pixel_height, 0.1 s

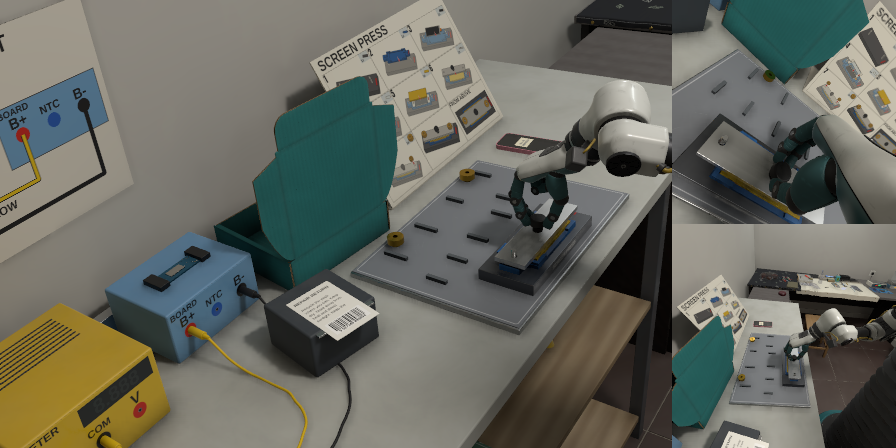R 233 694 1069, -2 100 2, -80 -3 60, 17, tips 15 32 124, 23 63 125, 6 65 125, -10 43 56, -22 42 51. Base. Camera 771, -6 53 85, 99 12 0

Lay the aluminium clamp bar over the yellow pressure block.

R538218077500500500486t500501500i500499500m500499500r500500500l500500500 B500500500
